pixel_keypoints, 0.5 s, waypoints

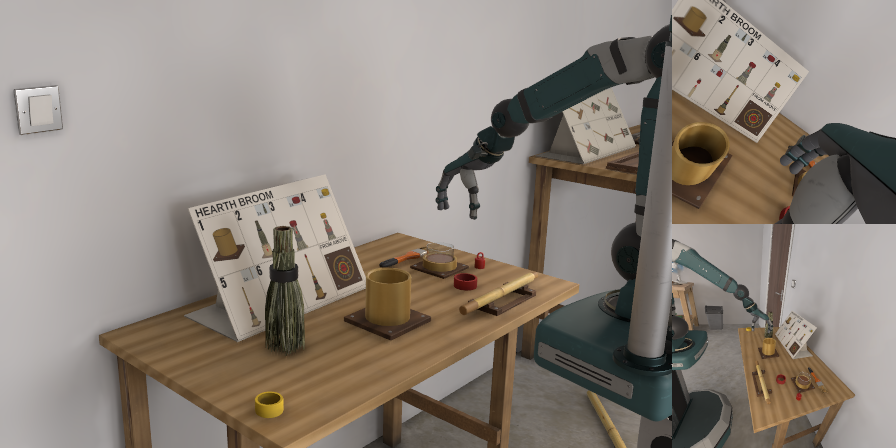R 262 -34 1629, -2 97 26, -58 -23 78, 78, tips 15 0 124, 21 93 126, 4 93 125. Base. Camera 719, 0 -95 -30

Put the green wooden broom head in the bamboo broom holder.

R530385449551478455507467443t500500500i500500499m500501500
